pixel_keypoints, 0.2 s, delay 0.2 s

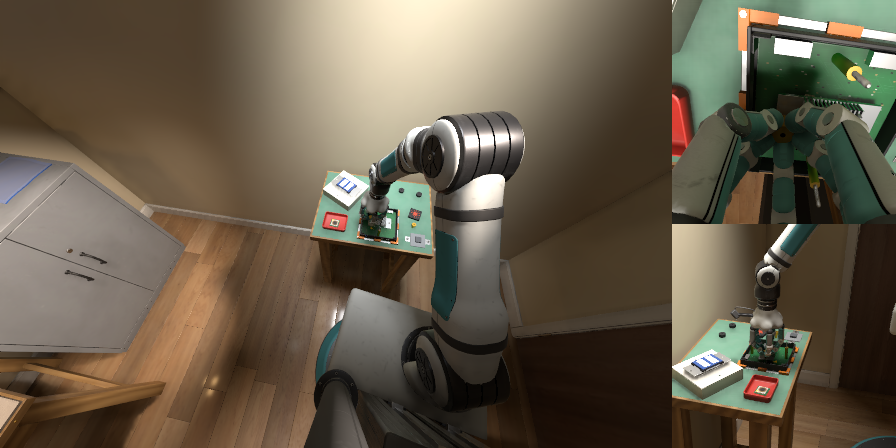R 146 -31 926, 0 51 86, 55 72 -43, 13, tips 0 -15 147, 14 -4 146, 8 11 147, -9 11 147, -15 -5 147. Camera 834, 0 -51 -86

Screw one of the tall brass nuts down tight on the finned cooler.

R539460496532480501537494493t500498499i502499499m501502499r499501499l499500499
